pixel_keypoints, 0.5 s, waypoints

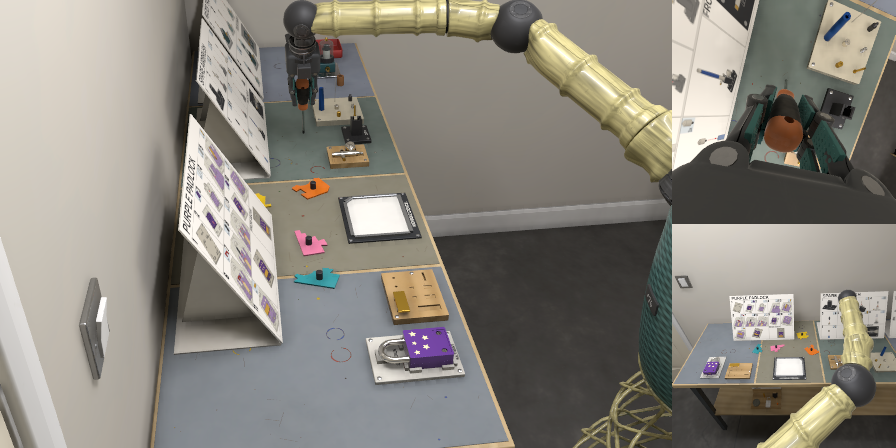R -84 -329 1890, -3 59 81, 99 -8 10, 31. Base. Camera 930, -1 -83 -56

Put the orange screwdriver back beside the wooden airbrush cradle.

R468281496460342490477340489 B500500500
